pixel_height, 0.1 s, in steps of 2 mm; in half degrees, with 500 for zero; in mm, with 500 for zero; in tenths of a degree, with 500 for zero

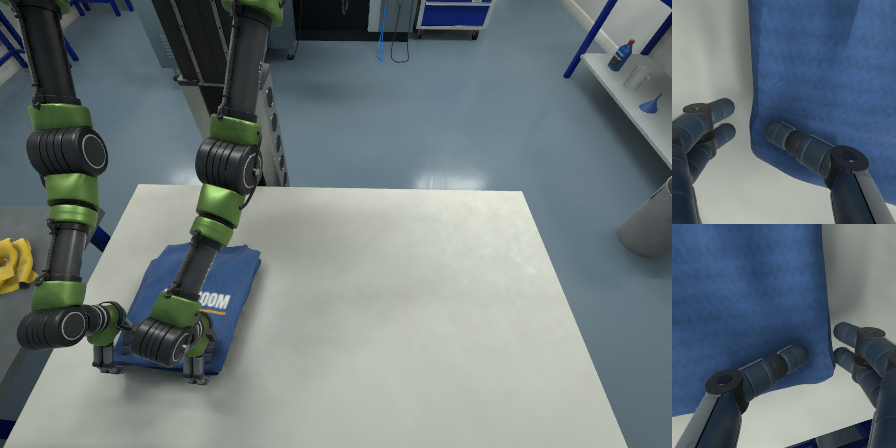R -509 820 212, -2 98 -20, -11 -20 -97, 21, tips 0 11 137, 12 49 147, -12 49 147. L -305 820 190, -2 98 -20, 11 20 97, 25, tips 0 -7 137, 12 -49 147, -12 -49 147. Base. Camera 1677, 0 81 58, 100 0 0

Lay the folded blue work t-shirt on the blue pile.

R124345436493500500499t500500500i500500500m500500500 L206355435493500500501t500500500i500500500m500500500 B500500500
